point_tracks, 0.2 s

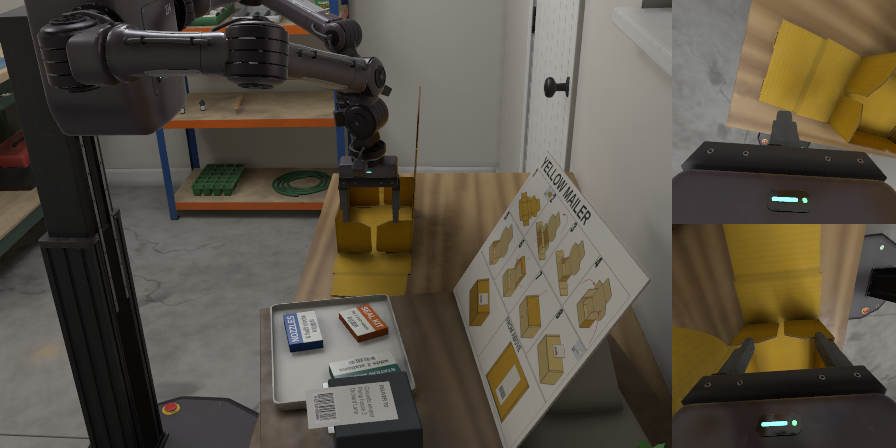R 69 -17 1473, 6 87 48, -99 0 13, 88. L 54 -166 1795, 14 95 28, 13 26 -96, 0. Base. Camera 728, -5 -90 -44
0: (367.2, 159.3, 1.415)
1: (396.8, 214.6, 1.466)
2: (342.7, 214.5, 1.480)
10: (350.8, 104.9, 1.761)
11: (358.0, 154.9, 1.785)
12: (356.6, 153.5, 1.804)
base: (0.000, 0.000, 0.000)

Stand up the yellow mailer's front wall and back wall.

0: (367.4, 163.5, 1.418)
1: (396.6, 218.7, 1.469)
2: (342.5, 218.3, 1.483)
10: (371.0, 105.2, 1.785)
11: (374.7, 154.3, 1.818)
12: (374.6, 152.1, 1.837)
